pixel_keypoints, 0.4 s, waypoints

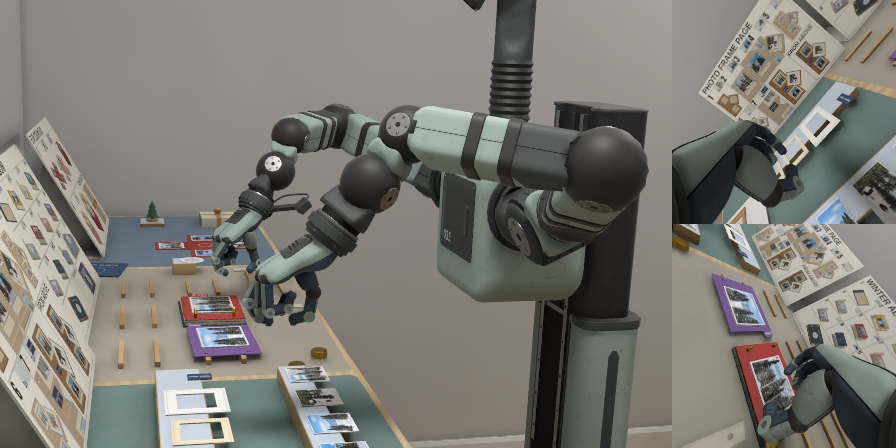R -175 89 1598, -2 99 16, -75 9 -65, 28, tips 13 9 93, 14 62 92, 5 37 62, -9 34 56. L -65 123 1093, -4 98 20, 97 0 22, 9, tips 15 -24 91, 15 -55 92, 5 -37 62, -8 -34 55. Base. Camera 469, 3 -98 -19

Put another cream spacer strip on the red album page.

R411471510420569511406575508t500503498i500500500m500500500r500500500 L448506500455652500435653501t500500500i500500500m500500499r500500500 B500500500
